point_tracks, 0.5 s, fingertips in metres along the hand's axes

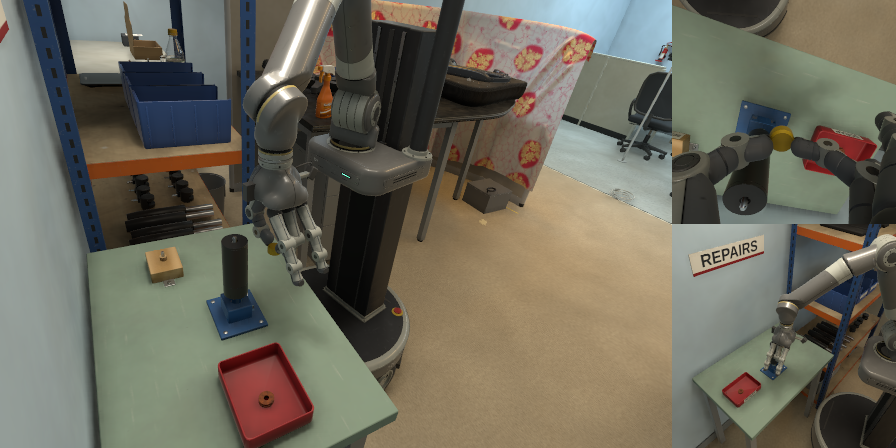R -121 45 774, -8 87 49, 70 40 -59, 18, tips 0 -24 158, 30 107 170, 0 17 161, -30 108 170. Camera 639, 12 -84 -53
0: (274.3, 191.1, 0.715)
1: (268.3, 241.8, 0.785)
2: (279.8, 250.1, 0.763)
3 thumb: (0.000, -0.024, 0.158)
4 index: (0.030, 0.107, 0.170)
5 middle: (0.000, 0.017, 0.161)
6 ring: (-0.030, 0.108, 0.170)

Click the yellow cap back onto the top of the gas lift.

0: (236.6, 166.0, 0.672)
1: (236.1, 223.4, 0.739)
2: (242.7, 228.3, 0.725)
3 thumb: (0.000, -0.012, 0.152)
4 index: (0.030, 0.100, 0.173)
5 middle: (0.000, -0.001, 0.150)
6 ring: (-0.030, 0.101, 0.173)
